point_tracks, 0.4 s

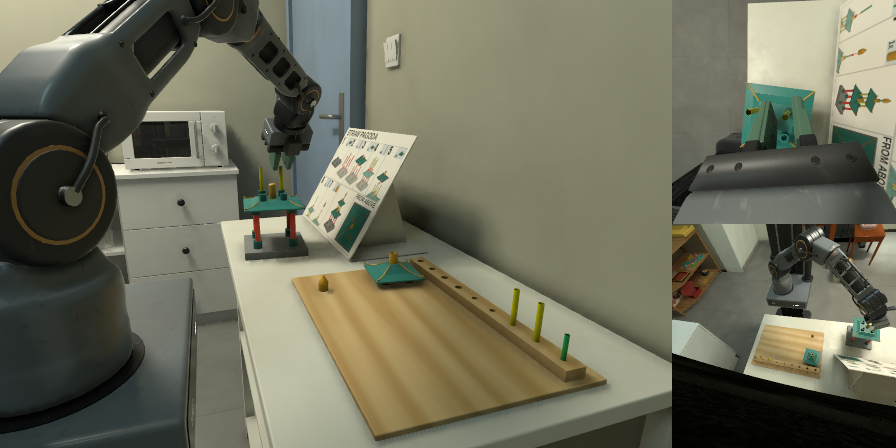R -128 -146 963, -28 63 72, 87 -14 46, 22. Base. Camera 320, 0 -96 -27
0: (290.2, 117.4, 0.876)
1: (270.9, 160.5, 0.953)
2: (287.9, 159.3, 0.972)
base: (0.000, 0.000, 0.000)

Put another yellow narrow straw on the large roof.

0: (307.9, 110.6, 0.829)
1: (286.1, 156.5, 0.905)
2: (303.6, 155.4, 0.924)
